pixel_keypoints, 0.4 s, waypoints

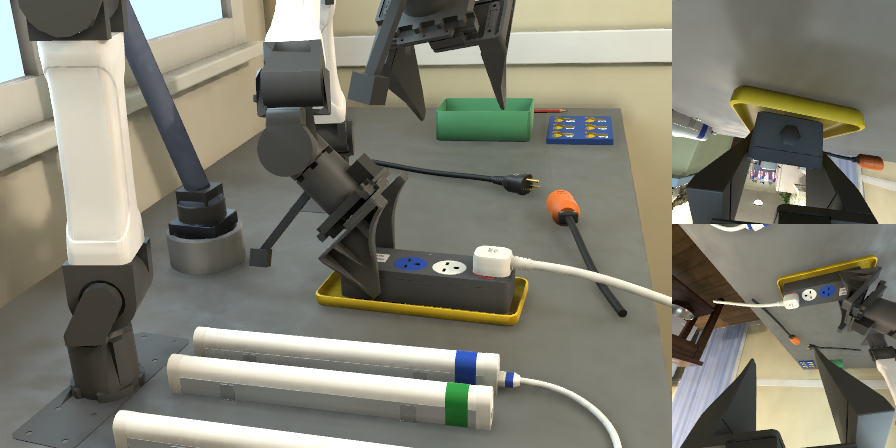R 111 -110 712, 44 56 70, -86 6 50, 75. L 49 61 914, 71 70 1, 33 -35 88, 62. Camera 404, -6 -93 -35

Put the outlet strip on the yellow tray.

R571168500671307500573328500 L466471501548558508524608496
